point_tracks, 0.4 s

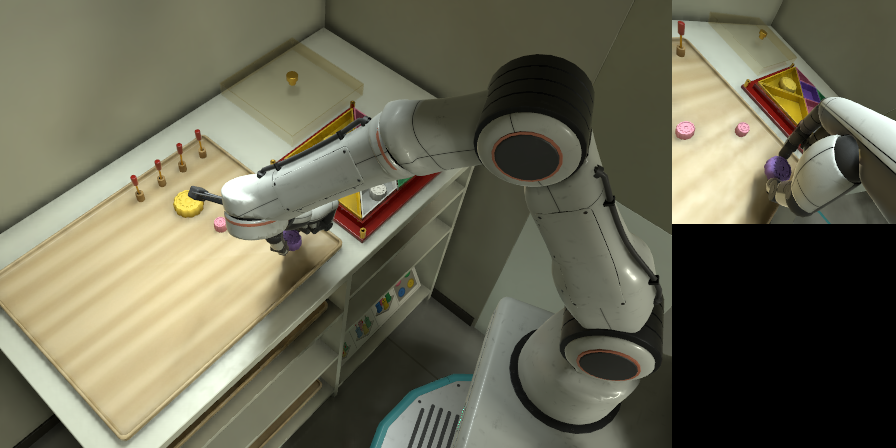R -84 22 1163, -4 59 81, 44 -72 54, 18, tips 22 40 176, 22 95 177, 9 63 89, -14 60 80, -31 59 73. Base. Camera 1044, 4 -58 -81
0: (288.2, 194.4, 1.066)
1: (284.3, 242.6, 1.153)
2: (294.0, 227.8, 1.174)
3: (0.022, 0.040, 0.176)
4: (0.022, 0.095, 0.177)
5: (0.009, 0.063, 0.089)
6: (-0.014, 0.060, 0.080)
7: (-0.031, 0.059, 0.073)
base: (0.000, 0.000, 0.000)

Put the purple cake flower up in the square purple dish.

0: (319.7, 156.8, 1.114)
1: (315.1, 202.9, 1.205)
2: (321.4, 195.1, 1.217)
3: (0.022, 0.046, 0.175)
4: (0.023, 0.088, 0.176)
5: (0.009, 0.064, 0.089)
6: (-0.014, 0.061, 0.079)
7: (-0.030, 0.059, 0.072)
